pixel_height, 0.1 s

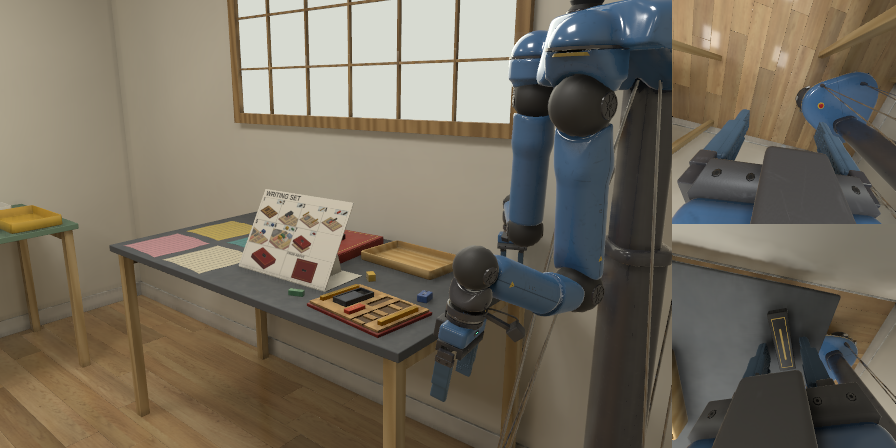R 587 634 1843, 0 100 -1, 93 -1 -36, 44. L 201 530 930, -12 99 10, 59 -1 81, 94. Base. Camera 654, 0 25 97, 100 2 0

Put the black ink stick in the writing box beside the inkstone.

R510267021500500500460 L451379124 B500500500
